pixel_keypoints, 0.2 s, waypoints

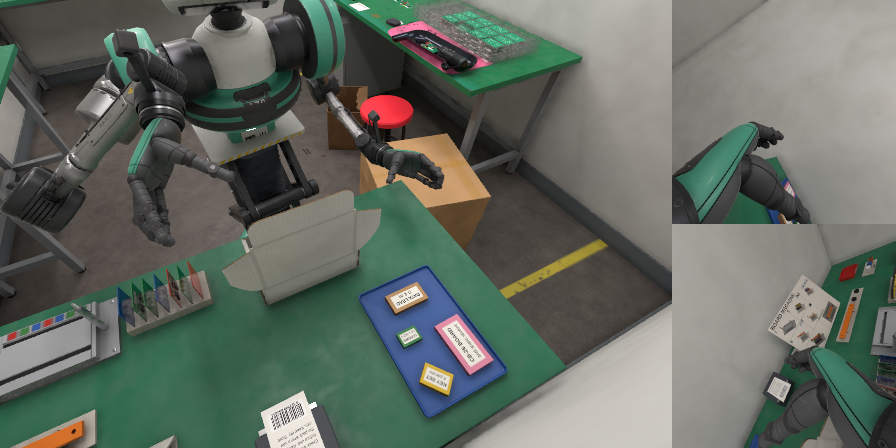R -192 -26 450, 75 65 -8, -65 72 -23, 96, tips 15 -12 123, 21 106 124, 4 106 125, -13 107 122, -28 104 102. L 188 -110 794, -3 67 -74, -99 5 9, 96, tips 15 12 123, 21 -106 124, 4 -106 125, -13 -107 122, -28 -104 102. Base. Camera 692, -3 -63 -77

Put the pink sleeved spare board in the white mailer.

R300388499393428500328518500 L571393501554435501602430501 B515512471
